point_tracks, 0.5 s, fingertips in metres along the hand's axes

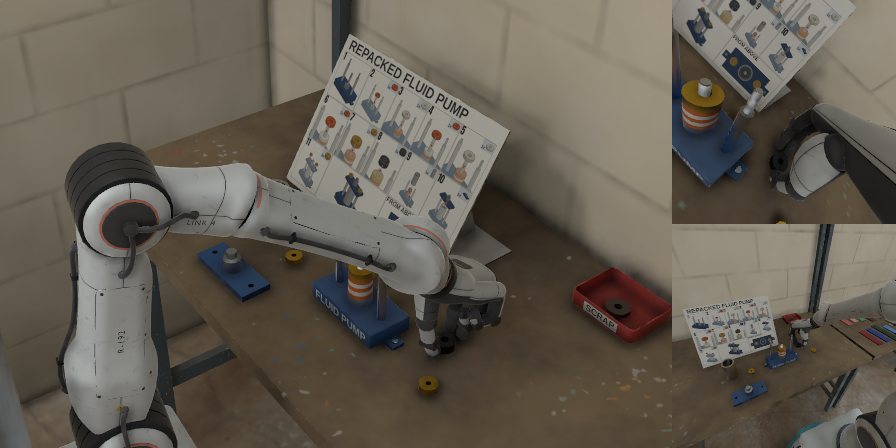R 171 174 1565, 0 79 61, 64 -47 61, 40, tips 21 36 176, 34 98 178, 9 97 178, -14 57 94, -30 56 84. Base. Camera 1104, 0 -80 -60
0: (450.0, 275.9, 1.492)
1: (433.3, 345.0, 1.547)
2: (455.7, 324.3, 1.583)
3 thumb: (0.021, 0.036, 0.176)
4 index: (0.034, 0.098, 0.178)
5 middle: (0.009, 0.097, 0.178)
6 ring: (-0.014, 0.057, 0.094)
7 little: (-0.030, 0.056, 0.084)
base: (0.000, 0.000, 0.000)

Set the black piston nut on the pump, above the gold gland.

0: (450.1, 275.9, 1.492)
1: (436.0, 342.5, 1.551)
2: (453.2, 326.6, 1.579)
3 thumb: (0.022, 0.042, 0.176)
4 index: (0.034, 0.090, 0.178)
5 middle: (0.009, 0.087, 0.178)
